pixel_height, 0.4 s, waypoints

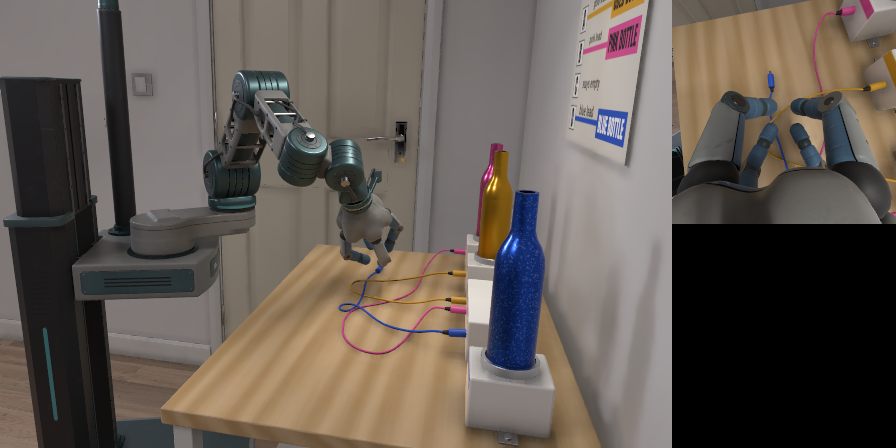R 90 333 1088, 29 78 56, 39 44 -81, 32, tips 0 -26 157, 26 0 157, 0 25 157, -25 0 157. Base. Camera 409, 0 24 97, 100 -2 0

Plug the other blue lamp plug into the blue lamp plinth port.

R370249072500491501501t500500500i500500500m500500500r499500500 B500500500
